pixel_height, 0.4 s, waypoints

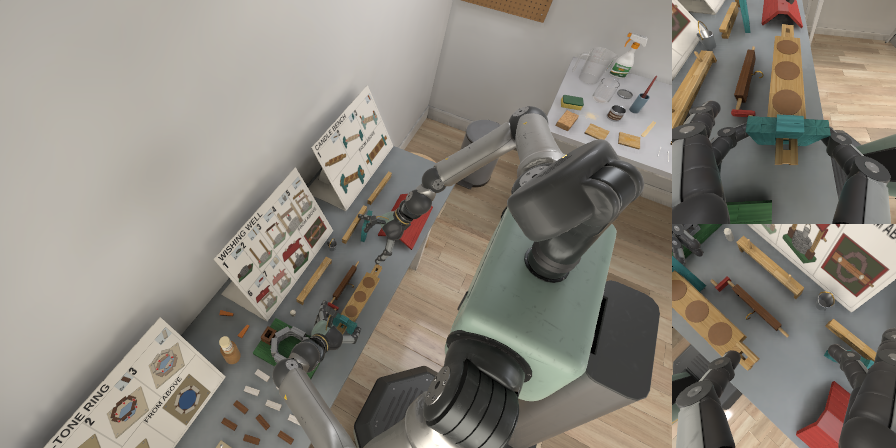R 138 1159 766, -51 86 -7, -27 -7 96, 103, tips 0 -61 145, 23 103 129, 0 60 147, -23 100 131. L 37 1224 519, 44 60 67, 84 -2 -54, 75, tips 0 50 145, 23 -78 145, 0 -42 143, -23 -78 145. Base. Camera 1295, 1 81 59, 100 -1 0

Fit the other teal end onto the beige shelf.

R378219136495551520501t500500500i500500500m500500500r500503497 L342322068499500500486t500468495i500499500m500544487r500499500 B500500500
